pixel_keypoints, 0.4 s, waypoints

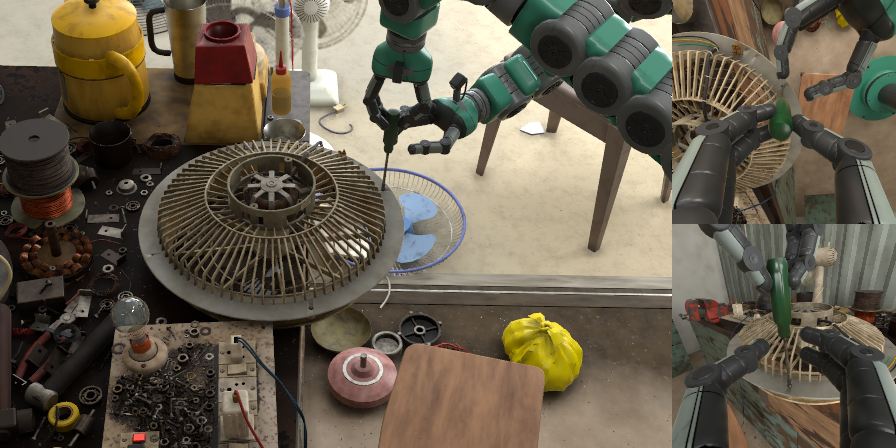R 118 -141 1655, -77 41 -49, -64 -54 55, 30, tips 0 -23 145, 12 24 146, -12 23 146. L 95 -170 1588, -7 71 70, 97 22 -12, 11, tips 0 14 144, 12 -15 146, -12 -13 146. Camera 1163, 3 -74 -67

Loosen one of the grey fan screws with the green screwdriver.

R613333491574384489553360491t500499501i500500501m500500501 L568249502563337506554344497t500474486i500524489m500518492
